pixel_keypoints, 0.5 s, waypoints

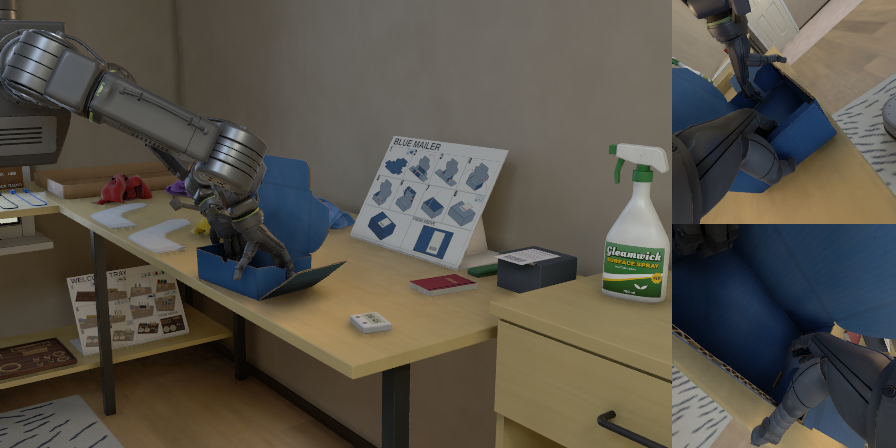R -151 116 1566, -7 99 -13, 77 14 63, 81, tips 13 -19 99, 18 96 100, 7 99 100, -13 93 101, -24 90 84. L -251 86 1728, 1 98 21, -67 -15 73, 15, tips 13 -29 102, 18 -56 105, 3 -57 104, -10 -57 101, -23 -71 92. Base. Camera 478, 0 -98 -21

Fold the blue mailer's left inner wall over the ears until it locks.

R430497500405580500445587500t500501501i500499500m496499501r502500499l500500500 L385475500385551498391554504t503474489i499519494m501511497r500503500l500501500 B500500500
